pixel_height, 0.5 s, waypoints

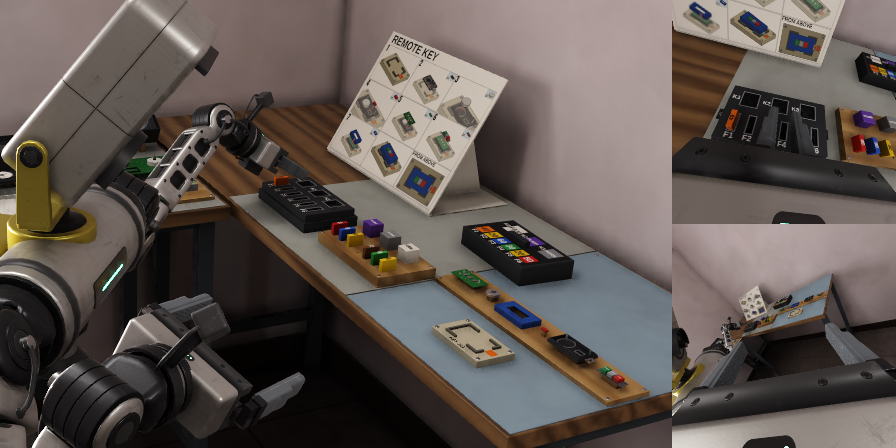R -51 504 928, 50 15 85, 77 37 -52, 110. L -23 705 1996, 73 54 41, 49 1 -87, 18. Base. Camera 792, 3 37 93, 100 -7 0

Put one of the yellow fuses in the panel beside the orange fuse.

R243345289 L344215075498501503500 B500500500
